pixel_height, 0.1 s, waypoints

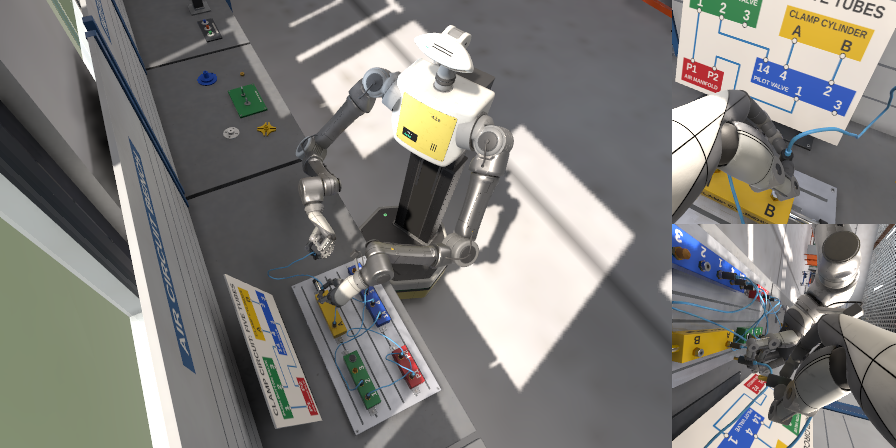R -70 1170 626, -41 53 -74, 86 -4 -50, 2, tips 18 38 122, 19 62 123, 7 49 67, -11 47 60. L -45 1254 541, -60 70 38, 50 -4 87, 2, tips 18 -38 122, 19 -63 122, 7 -49 67, -11 -46 60. Base. Camera 1406, 0 84 54, 100 0 0

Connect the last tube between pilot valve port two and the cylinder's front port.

R314256236500500500498t499512495i502489494m500500499r500500500 L321291125496501501498t502488495i502510495m500500500r500500500 B500500500
